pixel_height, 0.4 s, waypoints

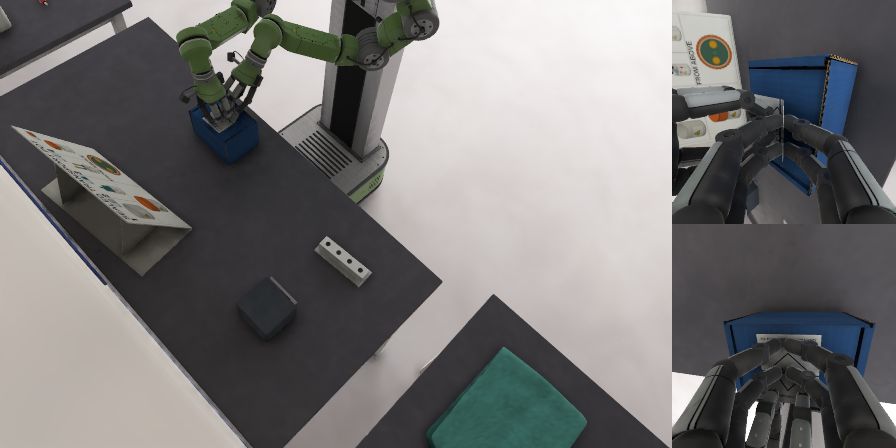R -242 1248 979, 14 98 -15, -70 21 69, 2, tips 19 -10 146, 18 8 145, -18 9 146, -18 -10 147. L -208 1243 1020, -46 74 -50, 52 68 52, 0, tips 18 5 147, 18 -8 146, -18 -7 146, -18 5 146. Base. Camera 1372, 8 89 46, 100 -9 0

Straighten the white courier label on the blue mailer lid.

R218118118501500499508t500500500i500508504m500505502r500500500 L232103137504500496505t500506500i500495500m500495500r500505500 B500500500
